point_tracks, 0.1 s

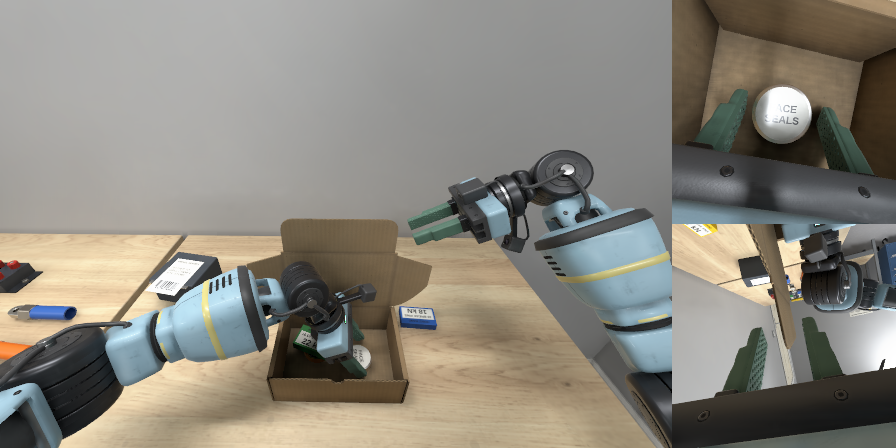R 141 10 460, -89 36 27, -3 55 -83, 34. L 46 259 543, 47 74 48, -3 56 -83, 66. Base. Camera 550, 0 -83 -56
0: (491.0, 201.5, 0.427)
1: (414.0, 220.0, 0.483)
2: (421.1, 238.1, 0.437)
10: (328.8, 317.6, 0.485)
11: (358.7, 373.2, 0.507)
12: (356.8, 332.5, 0.578)
base: (0.000, 0.000, 0.000)

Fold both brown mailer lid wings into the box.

0: (482.7, 202.9, 0.430)
1: (407.0, 221.1, 0.485)
2: (413.3, 239.3, 0.440)
10: (326.5, 305.4, 0.465)
11: (358.2, 363.8, 0.487)
12: (356.3, 322.8, 0.558)
